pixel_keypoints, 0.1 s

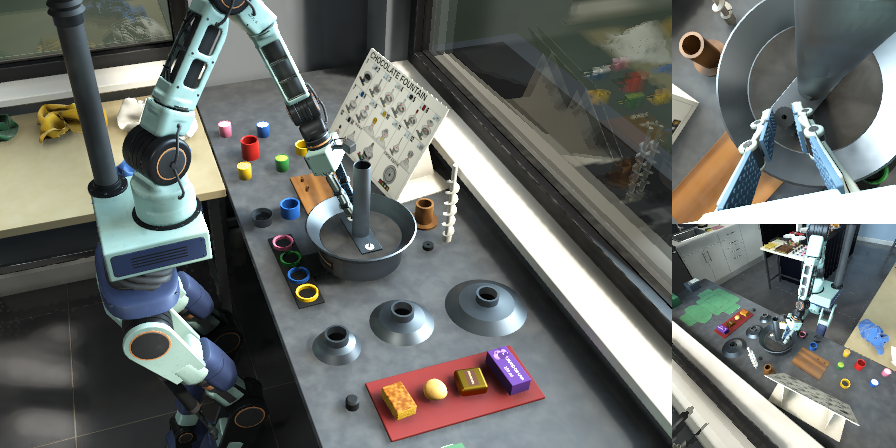R 36 -48 1831, 40 79 47, -27 59 -76, 25. Base. Camera 1971, 0 -79 -62

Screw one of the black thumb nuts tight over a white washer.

R494413501514468496512475507 B500500500
